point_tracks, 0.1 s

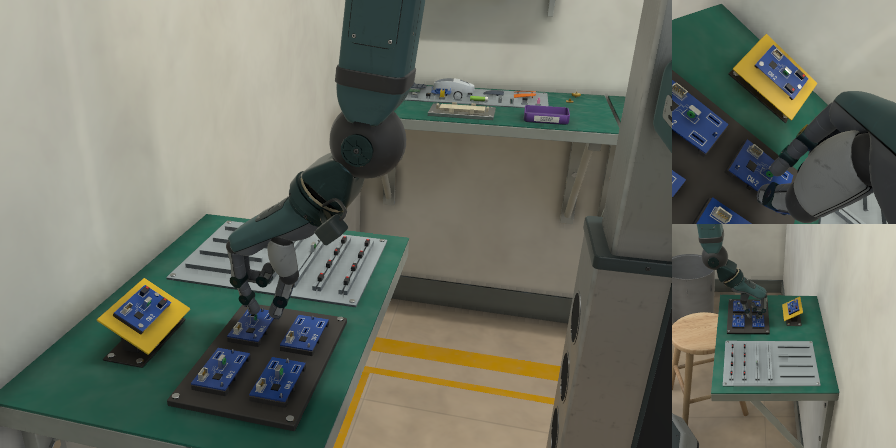R -84 94 737, -1 91 42, -95 -15 29, 3, tips 15 33 124, 16 60 126, 7 43 74. Base. Camera 427, 0 -91 -41
0: (259.1, 209.1, 0.687)
1: (272.2, 305.9, 0.734)
2: (253.8, 302.3, 0.741)
3: (0.015, 0.033, 0.124)
4: (0.016, 0.060, 0.126)
5: (0.007, 0.043, 0.074)
base: (0.000, 0.000, 0.000)

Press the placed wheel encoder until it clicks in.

0: (258.0, 202.7, 0.685)
1: (274.4, 300.6, 0.731)
2: (252.2, 296.5, 0.739)
4: (0.014, 0.069, 0.128)
5: (0.007, 0.043, 0.073)
